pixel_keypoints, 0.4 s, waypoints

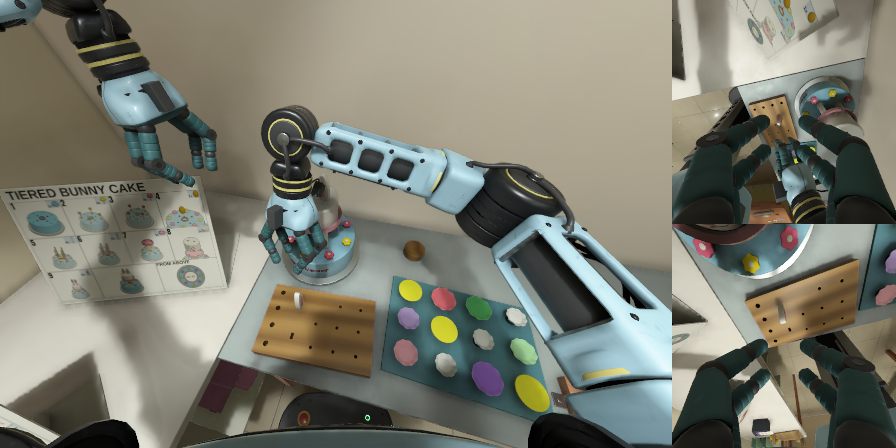R -81 62 423, -10 84 53, 88 32 -35, 32, tips 19 -24 131, 19 24 131, -19 24 131, -19 -24 131. L -236 -89 366, 16 71 69, 45 -67 59, 29, tips 19 23 131, 19 -22 131, -19 -22 131, -19 23 131. Base. Camera 579, 0 -66 -75

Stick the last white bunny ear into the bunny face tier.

R455531637443600586470606616t500500500i500500500m500500500r500500500 L299294501369405504342431496t500500500i500500501m500500501r500500500 B500500500
